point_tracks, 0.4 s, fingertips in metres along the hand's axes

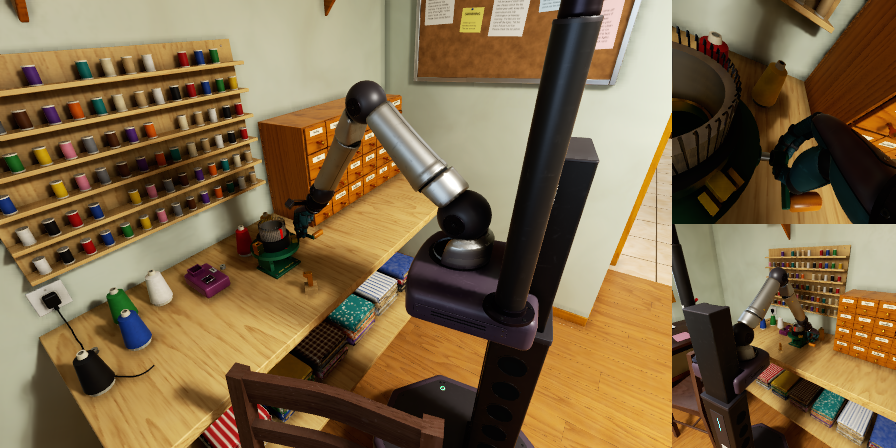R -128 34 1253, -6 89 46, -50 -42 75, 13, tips 14 34 124, 23 62 126, 6 62 125, -10 43 56, -22 42 51. Base. Camera 708, -7 -87 -49
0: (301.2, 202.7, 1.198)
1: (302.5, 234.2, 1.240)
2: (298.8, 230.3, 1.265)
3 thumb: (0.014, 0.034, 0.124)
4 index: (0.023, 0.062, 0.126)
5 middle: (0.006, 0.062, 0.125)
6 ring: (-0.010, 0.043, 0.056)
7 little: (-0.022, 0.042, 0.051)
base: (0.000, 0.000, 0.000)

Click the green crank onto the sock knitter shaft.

0: (298.6, 204.1, 1.190)
1: (299.3, 235.0, 1.237)
2: (297.0, 232.5, 1.252)
3 thumb: (0.019, 0.059, 0.113)
4 index: (0.020, 0.043, 0.119)
5 middle: (0.006, 0.054, 0.121)
